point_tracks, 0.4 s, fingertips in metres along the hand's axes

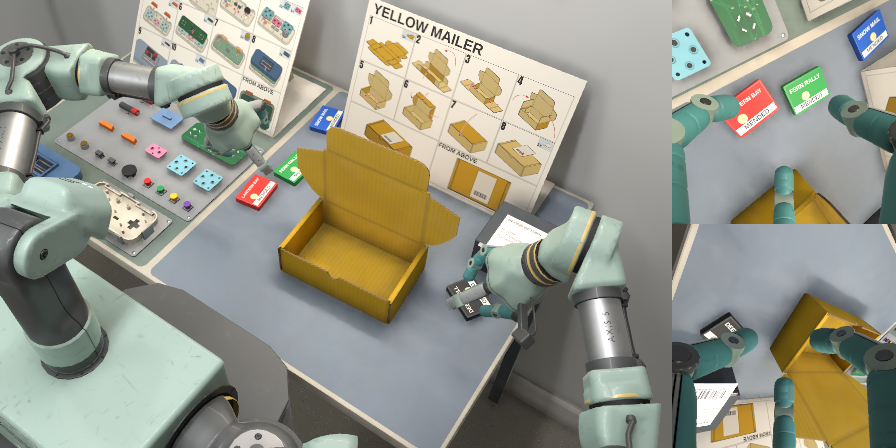R 201 106 1029, -42 34 84, -74 -66 -10, 47, tips 0 -32 147, 27 16 147, -27 16 147. L -152 -139 1259, 21 25 94, 42 -90 14, 78, tips 0 47 146, 41 -24 147, -41 -24 147. Base. Camera 1015, 0 -63 -78
0: (522.9, 271.5, 0.928)
1: (486.8, 309.2, 1.032)
2: (454.0, 279.7, 1.026)
3 thumb: (0.000, -0.032, 0.147)
4 index: (0.027, 0.016, 0.147)
5 middle: (-0.027, 0.016, 0.147)
10: (227.4, 120.6, 1.146)
11: (263.0, 122.5, 1.266)
12: (239.2, 170.3, 1.252)
13 thumb: (0.000, 0.047, 0.146)
14 index: (0.041, -0.024, 0.147)
15 middle: (-0.041, -0.024, 0.147)
base: (0.000, 0.000, 0.000)

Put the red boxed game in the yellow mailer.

0: (522.9, 271.5, 0.929)
1: (486.8, 309.1, 1.033)
2: (454.1, 279.8, 1.026)
4 index: (0.027, 0.016, 0.146)
5 middle: (-0.027, 0.016, 0.146)
10: (231.0, 132.1, 1.172)
11: (265.7, 133.0, 1.292)
12: (242.1, 179.9, 1.278)
